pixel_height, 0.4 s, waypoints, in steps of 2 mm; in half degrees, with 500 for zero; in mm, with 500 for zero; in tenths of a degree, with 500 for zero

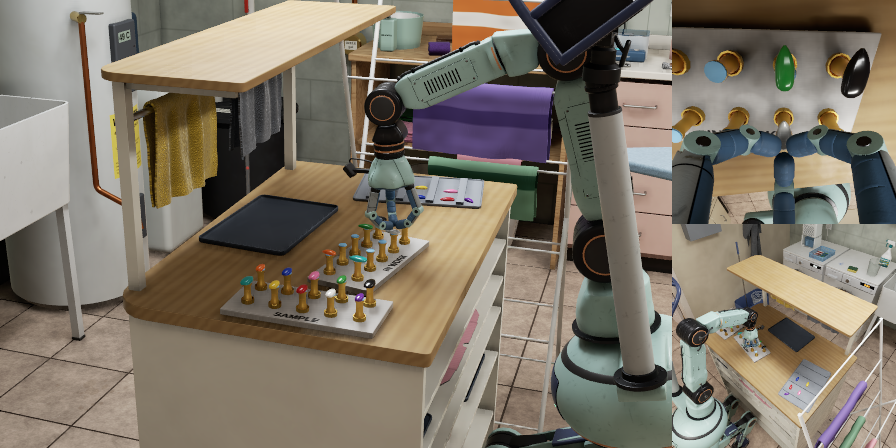R 119 685 1763, 8 100 -3, 84 -5 54, 7, tips 0 -11 133, 10 6 133, -10 6 132. Base. Camera 1600, 0 36 93, 100 0 0

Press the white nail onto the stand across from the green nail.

R393232452500500500496t500503499i496497498m504498498 B499500500
